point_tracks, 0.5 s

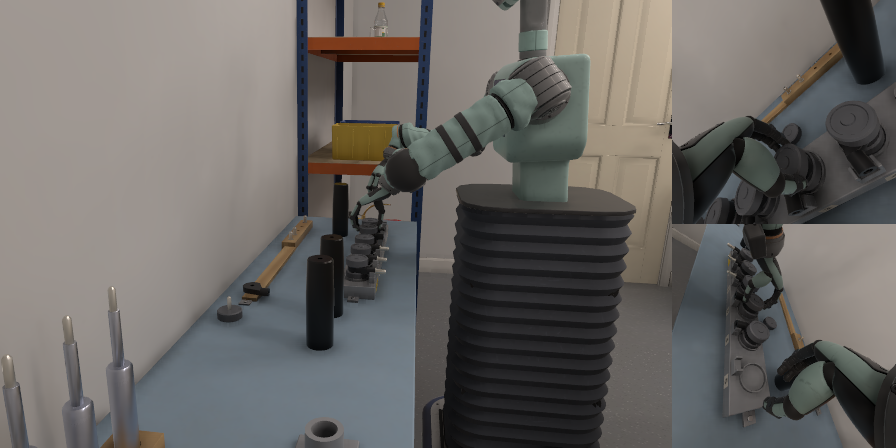R 141 -89 1635, -1 97 25, -80 14 -58, 33, tips 12 17 104, 17 62 105, 3 62 105. L 89 6 1450, -1 97 25, 100 0 3, 42, tips 13 -13 105, 19 -66 105, 3 -68 105. Base. Camera 451, 1 -97 -25
0: (381.9, 155.4, 1.606)
1: (386.9, 193.3, 1.651)
2: (374.0, 195.1, 1.620)
3: (0.012, 0.017, 0.104)
4: (0.017, 0.062, 0.105)
5: (0.003, 0.062, 0.105)
10: (368.5, 182.1, 1.420)
11: (378.7, 225.3, 1.451)
12: (356.2, 225.3, 1.449)
13: (0.013, -0.013, 0.105)
14: (0.019, -0.066, 0.105)
15: (0.003, -0.068, 0.105)
base: (0.000, 0.000, 0.000)

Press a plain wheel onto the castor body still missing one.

0: (381.7, 155.5, 1.606)
1: (386.8, 193.4, 1.651)
2: (373.8, 195.2, 1.620)
10: (368.2, 183.5, 1.420)
11: (376.0, 226.6, 1.452)
12: (358.3, 226.6, 1.450)
13: (0.013, -0.012, 0.105)
15: (0.004, -0.068, 0.105)
